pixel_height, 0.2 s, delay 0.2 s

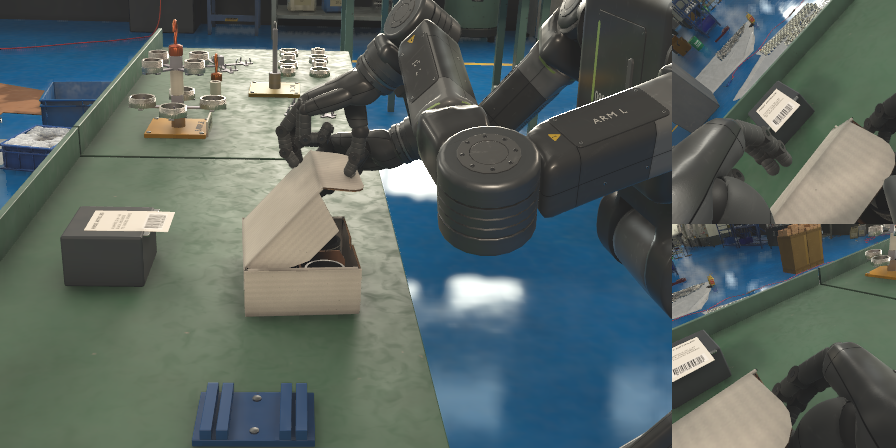R -20 437 1234, -65 65 -39, -59 -11 80, 6, tips 16 37 124, 25 61 127, 6 55 123, -10 43 56, -22 42 51. L -7 362 1134, -10 99 3, 96 10 -26, 59, tips 15 -10 124, 23 -84 125, 6 -84 125, -10 -40 66, -22 -39 59. Base. Camera 548, 1 37 93, 100 -3 0

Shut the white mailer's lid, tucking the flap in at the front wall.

R323190107500499500526t500485500i498514498m500517501r500499504l500499503 L323161185500500500501t500501500i500500500m500500500r500500500l501500500 B500500500
